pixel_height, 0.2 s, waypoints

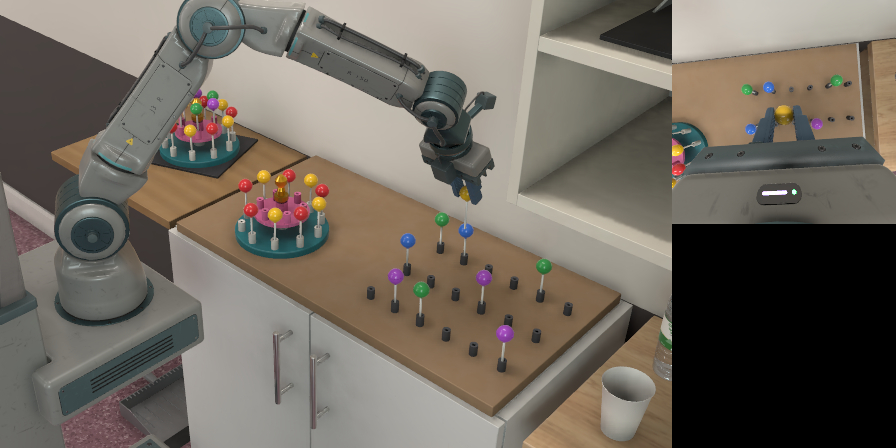R 228 759 1313, 30 90 33, 72 1 -69, 26. Base. Camera 976, 1 53 85, 100 -1 0

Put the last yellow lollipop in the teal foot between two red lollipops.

R430184218500481501495 B500500500
